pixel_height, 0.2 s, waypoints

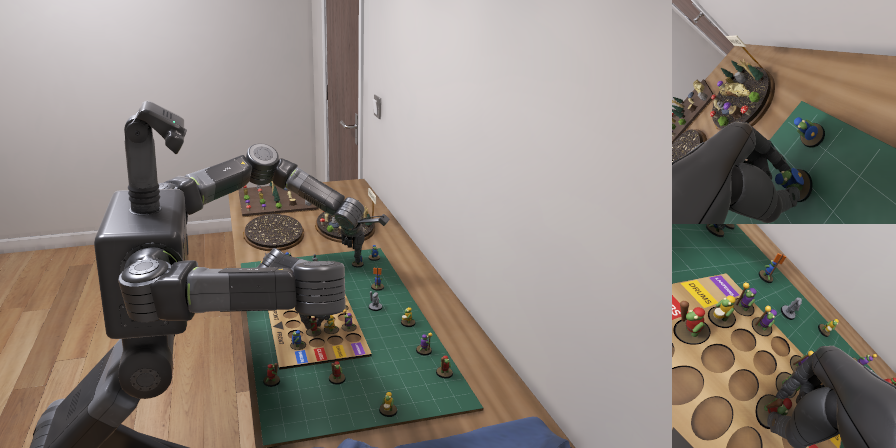R -66 832 1227, -2 100 -1, 90 2 43, 6, tips 15 30 125, 16 58 126, 7 44 70, -10 41 61, -21 40 55. L 61 835 1608, 0 100 0, -13 0 -99, 5, tips 15 -32 125, 16 -61 125, 6 -44 70, -10 -40 63, -21 -39 57. Base. Camera 875, 0 41 91, 100 1 0

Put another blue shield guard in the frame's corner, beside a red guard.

R314322042500500500502t500498500i500502500m500500500r500500500l500500500 L357255040500500500495t500496499i500504499m500500500r500500500l500500500 B500500500
